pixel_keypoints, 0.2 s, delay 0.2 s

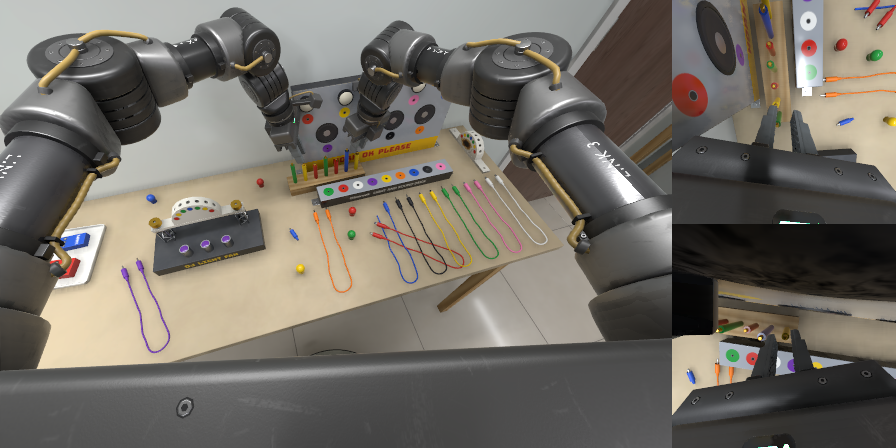R 62 -222 758, -16 35 93, 80 -50 32, 20. L -95 -183 704, 22 47 85, -2 88 -48, 20. Base. Camera 639, 0 -54 -84

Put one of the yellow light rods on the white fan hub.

R532337499515386499526378499 L447349548468408541464393542 B500500500
